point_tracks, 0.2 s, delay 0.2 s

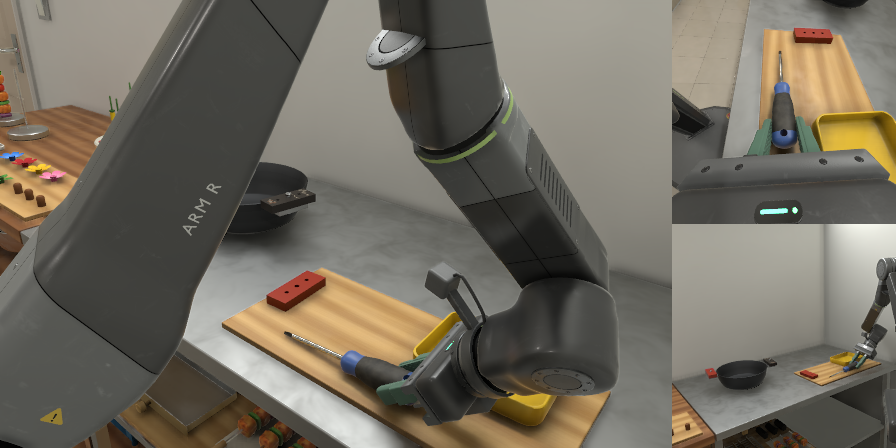R 72 178 623, -51 37 78, 63 -45 63, 33. Base. Camera 1312, 1 -91 -41
0: (473.9, 362.3, 0.529)
1: (385.6, 396.1, 0.606)
2: (411.7, 366.5, 0.639)
base: (0.000, 0.000, 0.000)

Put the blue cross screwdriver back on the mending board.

0: (474.0, 362.7, 0.529)
1: (382.5, 399.8, 0.602)
2: (414.5, 363.2, 0.643)
